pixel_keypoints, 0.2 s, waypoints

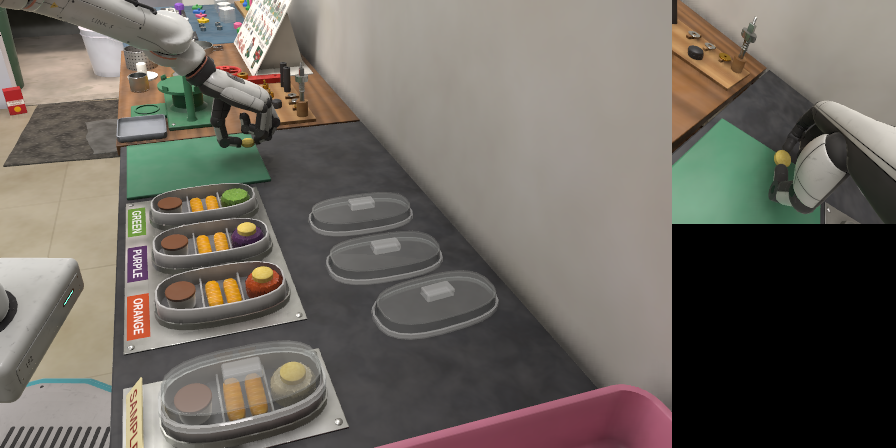R -193 -173 1268, 3 84 55, 96 -18 23, 13, tips 24 41 155, 25 87 156, 9 63 94, -14 59 84, -30 57 76. Base. Camera 563, 1 -84 -54

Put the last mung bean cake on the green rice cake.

R404300466406380469416379466t501504499i501497499m500500500r499500499l500500500 B500500500
